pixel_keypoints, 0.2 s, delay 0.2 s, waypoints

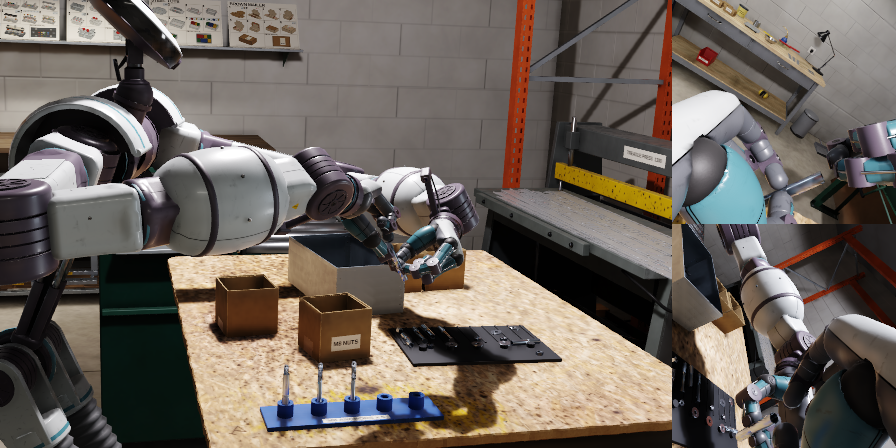R 96 37 1498, 57 70 43, 11 -59 80, 7, tips 24 39 133, 26 77 135, 8 54 93. L 108 84 1524, -79 47 -41, -55 -21 81, 0, tips 24 -45 133, 27 -70 135, 8 -56 79. Base. Camera 615, 4 -98 -21

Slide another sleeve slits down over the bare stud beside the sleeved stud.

R519469509558549509559537506t500499500i500500500m500500500 L613522500557570501566575498t500498499i501504498m500500501 B500500500
